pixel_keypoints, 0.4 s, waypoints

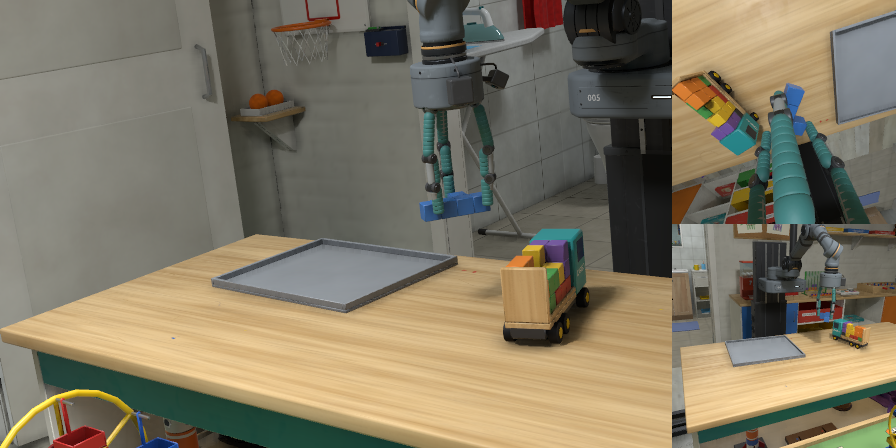R 177 -38 1623, 12 96 24, -94 4 34, 69. Base. Camera 533, -12 -96 -23

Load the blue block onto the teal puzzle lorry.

R667346439700468456648483423 B500500500
